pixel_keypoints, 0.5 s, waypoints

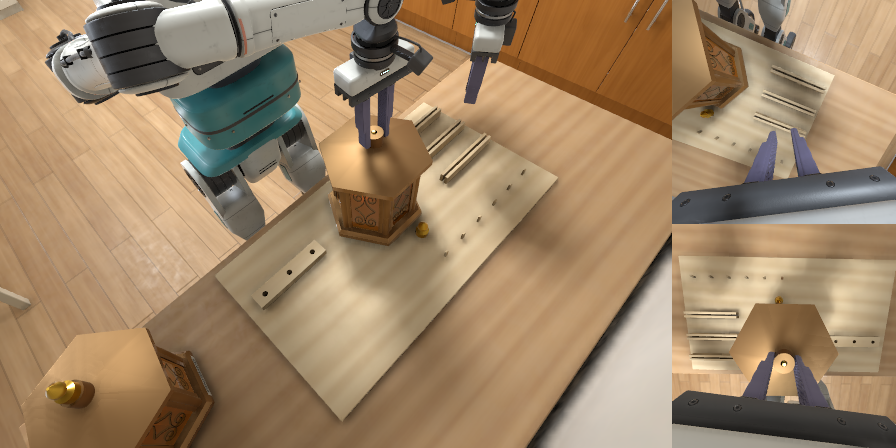R 73 -171 711, 8 51 85, -80 55 -25, 35. L 296 -288 810, 9 51 85, 27 -84 48, 26. Base. Camera 781, -8 -51 -85

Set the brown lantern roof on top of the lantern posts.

R537293513541366504533373517 L647225500634292500632313500 B500500500
